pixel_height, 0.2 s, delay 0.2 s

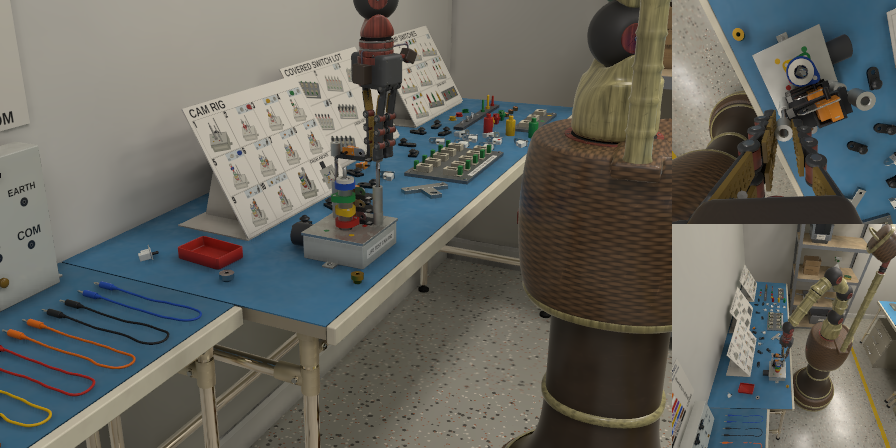R 70 403 1472, 1 100 0, -65 1 76, 17. Base. Camera 615, -1 35 93, 100 2 0

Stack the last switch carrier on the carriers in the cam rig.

R376166173500500500492 B500500500
